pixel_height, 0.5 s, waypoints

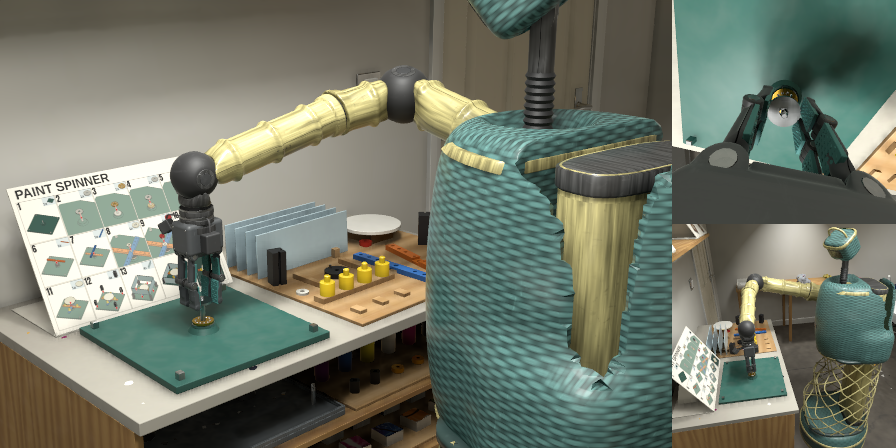R -258 645 1658, 0 100 0, 71 0 70, 37. Base. Camera 731, 0 29 96, 100 1 0

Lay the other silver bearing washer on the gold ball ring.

R200301071500500500494 B500500500
